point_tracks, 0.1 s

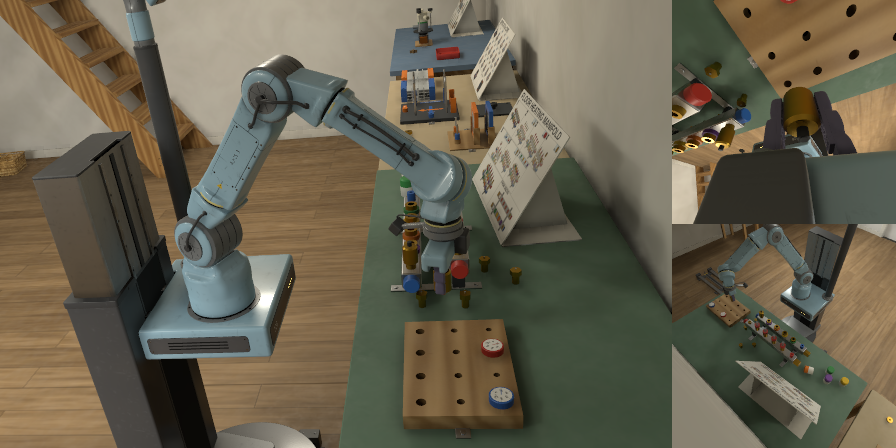R 197 95 1140, 11 89 45, -36 46 -81, 30. Base. Camera 1591, -11 -89 -44
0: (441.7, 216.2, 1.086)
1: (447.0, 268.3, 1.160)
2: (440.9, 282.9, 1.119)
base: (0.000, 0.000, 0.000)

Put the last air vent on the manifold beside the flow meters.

0: (444.0, 204.5, 1.110)
1: (447.3, 260.4, 1.172)
2: (445.0, 265.9, 1.156)
